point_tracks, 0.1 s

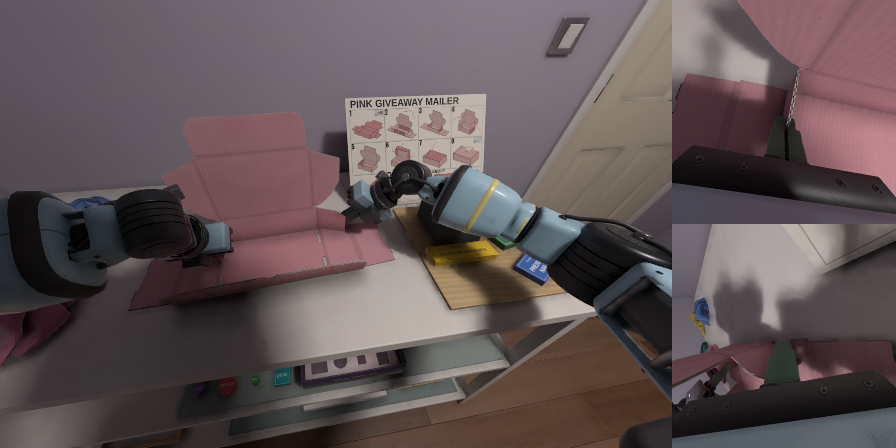R 10 -9 585, -72 42 56, 70 43 58, 0. L -258 60 488, -12 29 95, 98 -14 16, 2. Base. Head -9 40. Camera 394, 0 -77 -64
0: (376.4, 197.6, 0.518)
1: (336.0, 218.0, 0.579)
2: (341.2, 221.3, 0.591)
10: (188.7, 238.5, 0.374)
11: (221.8, 249.9, 0.490)
12: (211.1, 251.5, 0.487)
base: (0.000, 0.000, 0.000)
head: (-0.161, 0.700)

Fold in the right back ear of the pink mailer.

0: (369.6, 204.7, 0.490)
1: (330.6, 226.2, 0.558)
2: (336.6, 229.1, 0.569)
10: (194.0, 245.4, 0.389)
11: (225.1, 256.0, 0.504)
12: (215.7, 257.4, 0.501)
head: (-0.159, 0.699)
